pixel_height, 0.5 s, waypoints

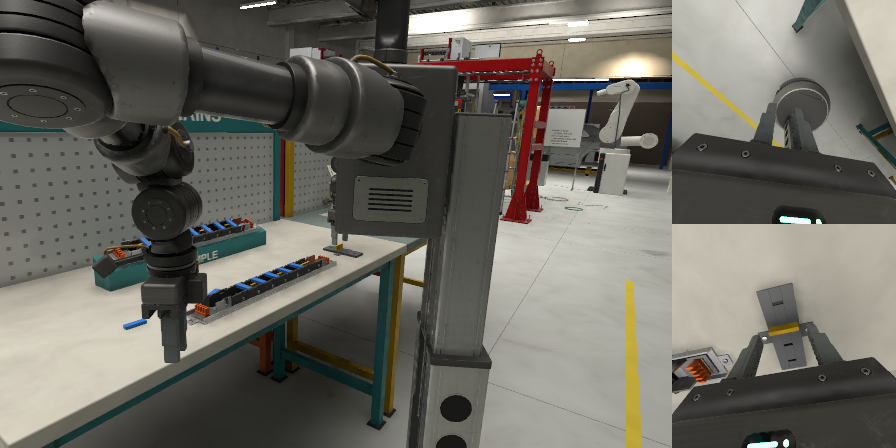R 32 428 1542, 0 100 0, 55 0 83, 62. L -223 331 562, -1 100 0, -6 0 100, 22. Base. Camera 476, 1 23 97, 100 -4 0

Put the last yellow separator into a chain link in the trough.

R339244026 L175347146
